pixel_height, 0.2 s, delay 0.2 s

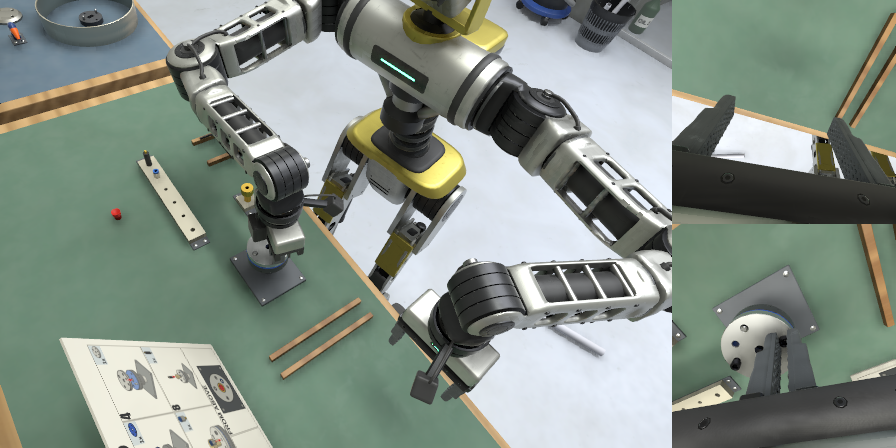R -13 654 394, 0 100 0, 38 0 -93, 8. L 203 584 190, 0 100 0, -67 0 74, 90. Base. Camera 756, 11 81 58, 99 -14 0

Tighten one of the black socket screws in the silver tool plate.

R276253103499599500492 L422363172 B500500500
